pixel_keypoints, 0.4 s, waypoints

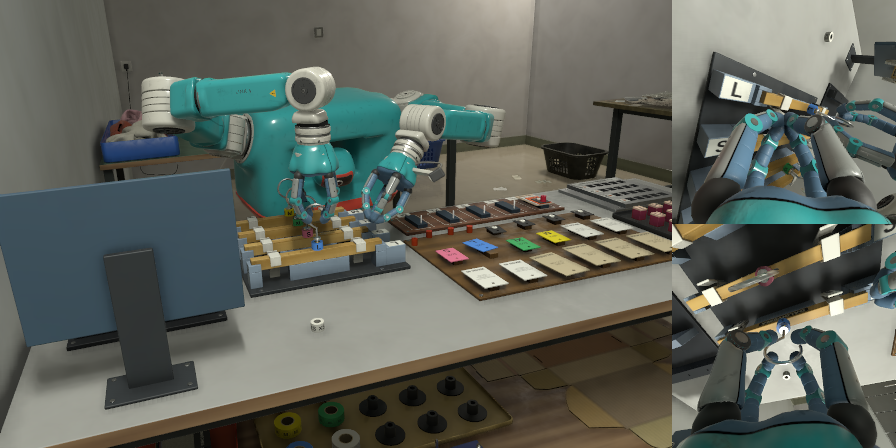R -34 -17 967, 3 95 31, 69 21 -69, 24, tips 0 -19 123, 19 0 123, 0 19 123, -19 0 123. L 71 -15 1027, -46 85 -24, 15 -20 -97, 1, tips 0 7 124, 7 0 122, 0 -7 122, -8 0 123. Base. Camera 1241, -4 -94 -33

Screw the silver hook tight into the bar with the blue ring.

R475374495474471504483483490t500500500i501500500m500501500r499500500 L565407500538486503536488497t500497498i496500498m500504498r505500497
